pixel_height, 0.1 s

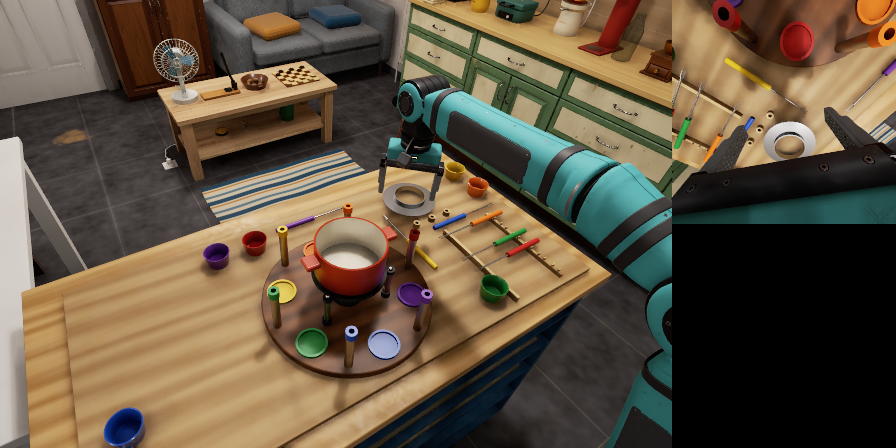R 181 578 741, 0 100 0, -98 0 20, 107. Camera 726, 2 68 73, 100 -3 0

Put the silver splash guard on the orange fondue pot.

R408185116500499500500
